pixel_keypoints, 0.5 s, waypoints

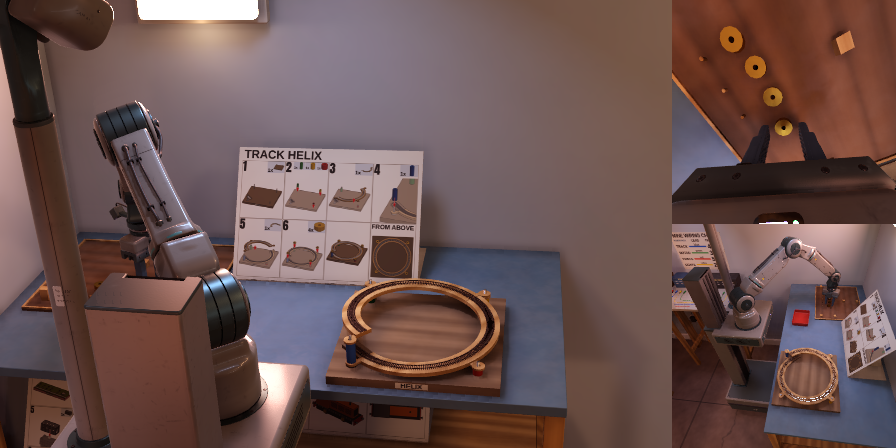R -407 123 2096, 5 90 43, 55 -38 74, 40. Base. Camera 1039, -5 -90 -44

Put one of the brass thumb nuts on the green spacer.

R310516502308597502327580502 B500500500
